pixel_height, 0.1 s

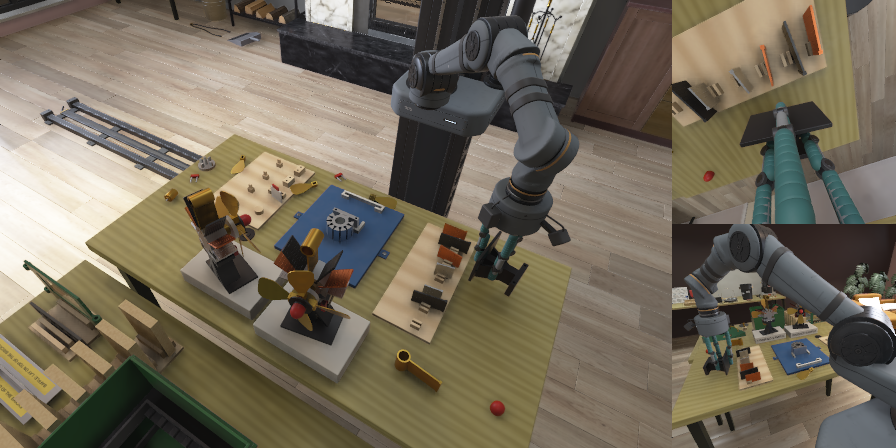R 341 672 522, 0 100 -1, 18 1 98, 44. Base. Camera 745, 1 73 69, 100 -1 0

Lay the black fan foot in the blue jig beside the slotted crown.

R477244101501518500489
